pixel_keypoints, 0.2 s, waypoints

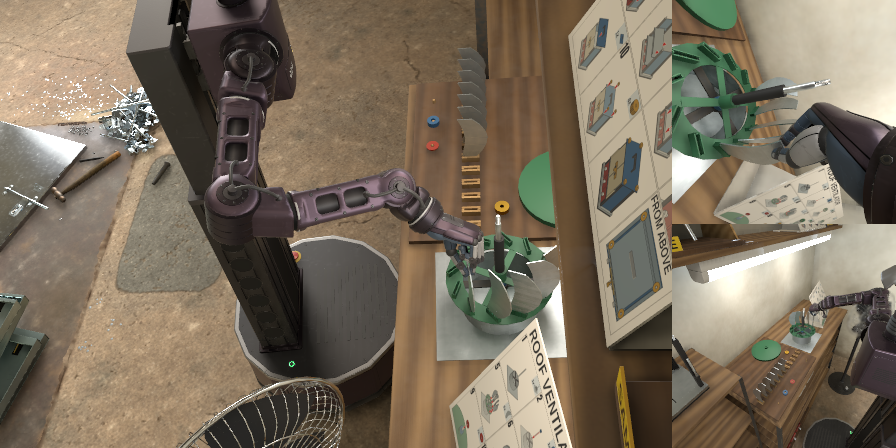R 229 79 1375, 23 91 34, 97 -19 -15, 0, tips 13 33 104, 14 43 105, 5 37 54, -8 35 49, -18 34 44. Base. Camera 1356, -18 -61 -77

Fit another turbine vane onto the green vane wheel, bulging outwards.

R620471500627568500638565500t501507498i502492497m500500500r500500500l500500500
